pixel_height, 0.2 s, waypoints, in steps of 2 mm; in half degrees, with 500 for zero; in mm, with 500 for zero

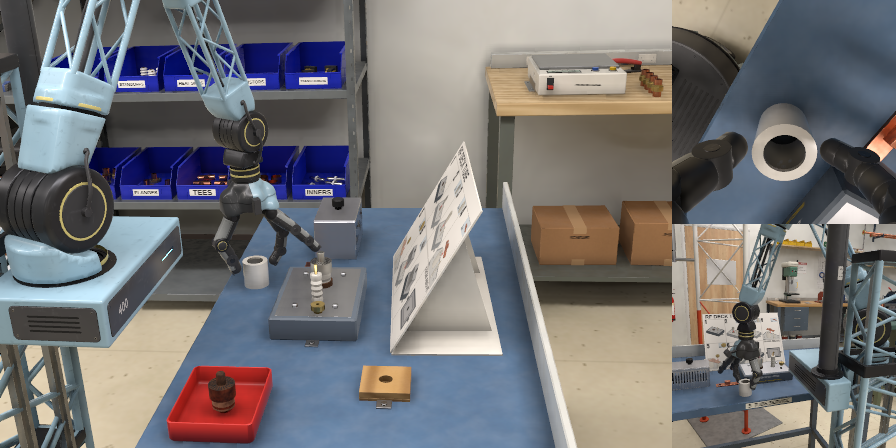R -196 664 1540, 2 100 1, 92 -2 40, 60, tips 0 -43 176, 30 125 157, 0 41 178, -30 124 157. Camera 1520, -1 36 93, 100 4 0

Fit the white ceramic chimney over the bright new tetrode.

R254261425500500500491t500505500i500500500m500495500r500500500
